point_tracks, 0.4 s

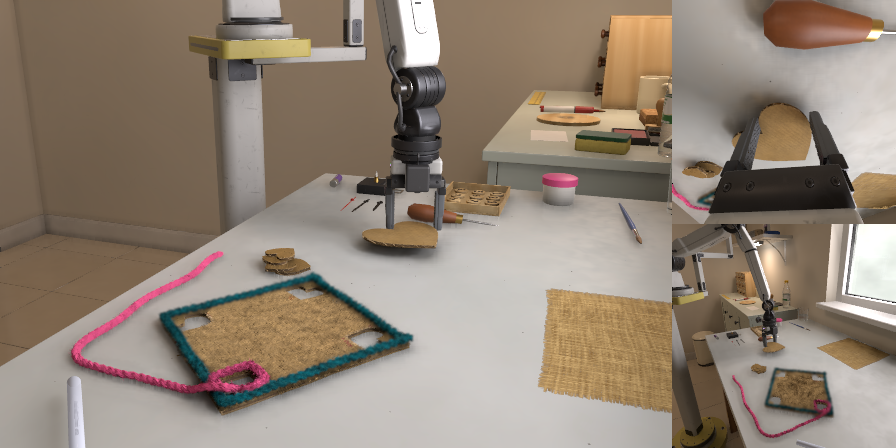R 112 -4 967, 0 95 30, 100 1 -3, 57. Camera 1068, 0 -95 -30
0: (415.7, 137.1, 0.931)
1: (386.1, 219.9, 0.968)
2: (439.8, 220.3, 0.966)

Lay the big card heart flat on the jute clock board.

0: (395.8, 108.0, 0.863)
1: (366.8, 198.3, 0.900)
2: (420.2, 198.7, 0.898)
